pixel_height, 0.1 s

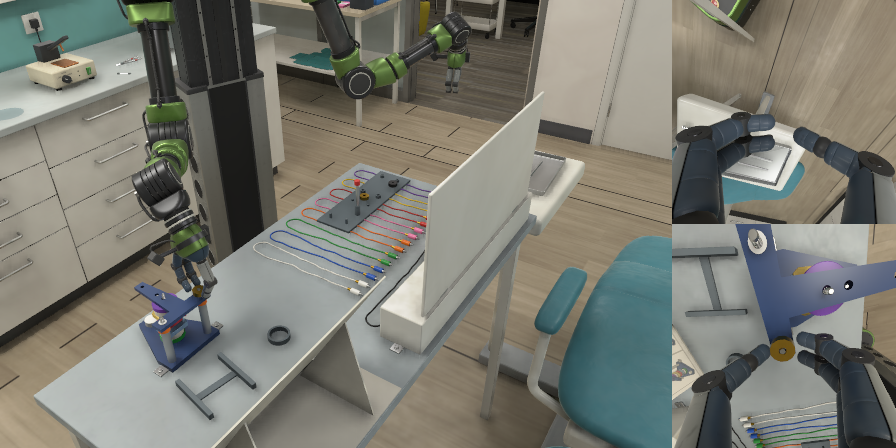R -310 773 941, -1 100 1, -74 -1 67, 28, tips 0 -24 145, 12 22 146, -12 22 146. L 371 728 1882, 0 100 -1, 34 1 94, 17, tips 0 18 130, 12 -17 131, -12 -16 130. Base. Camera 909, -2 55 83, 100 3 0

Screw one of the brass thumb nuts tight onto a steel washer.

R197287136499440499489t500504499i500498499m500498499 L453090181500500500499t500499500i500500500m500500500 B500500500
